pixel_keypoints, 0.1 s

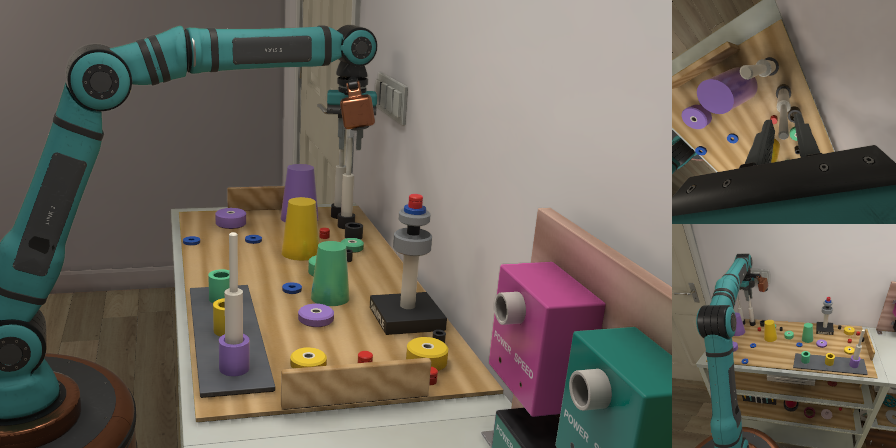R 33 -185 1745, -4 94 33, 100 4 1, 28. Base. Camera 1436, 4 -94 -33

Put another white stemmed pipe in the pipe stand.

R514315504502391503522392503 B500500500
